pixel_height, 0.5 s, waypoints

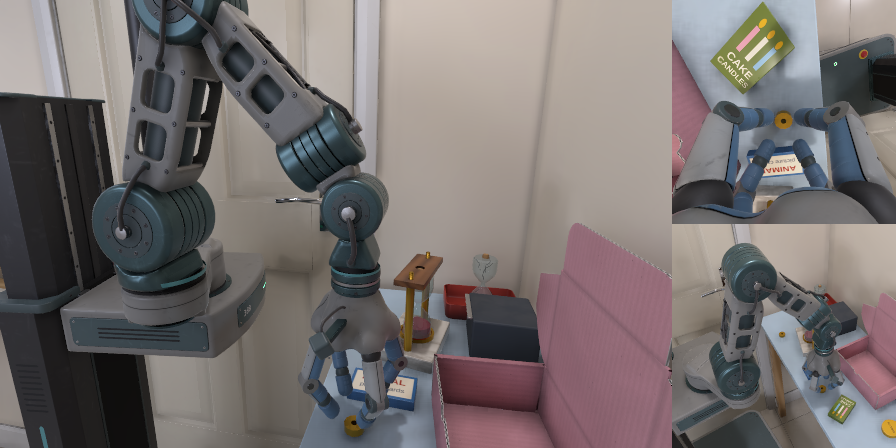R 23 355 439, 0 100 0, -36 0 93, 41, tips 0 -31 157, 30 0 158, 0 30 157, -30 0 157. Base. Camera 406, 0 26 97, 100 0 0

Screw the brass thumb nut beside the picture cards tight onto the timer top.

R353419020500500500500t500500500i500500500m500500500r500500500 B500500500
